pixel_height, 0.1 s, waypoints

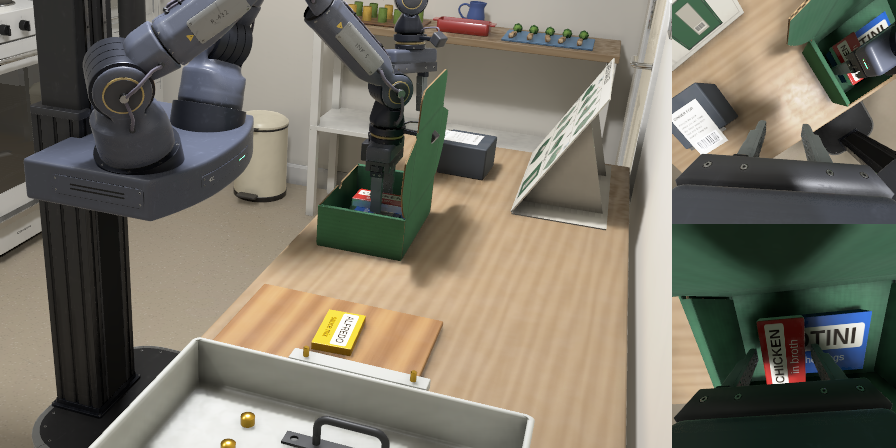R 124 600 1508, 1 100 0, -32 0 -95, 76. L 182 465 1708, 6 99 -13, -85 -2 -53, 50. Base. Camera 644, 2 40 92, 100 -6 0

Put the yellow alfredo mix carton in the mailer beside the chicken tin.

R382180083501499500500 L408106179500499500500 B500500500
